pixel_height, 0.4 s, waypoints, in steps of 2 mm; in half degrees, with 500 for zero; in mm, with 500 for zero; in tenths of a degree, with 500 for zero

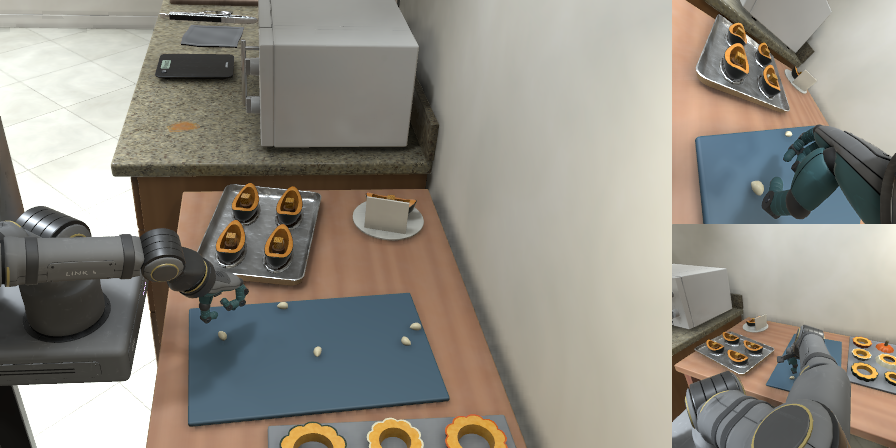R -151 829 894, 2 100 0, 76 -1 65, 15, tips 14 20 90, 14 58 92, 6 37 62. Base. Camera 1746, 3 58 82, 100 -5 0

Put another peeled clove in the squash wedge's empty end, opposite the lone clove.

R227327450500497502501t500500500i500500500m500500499 B500500500
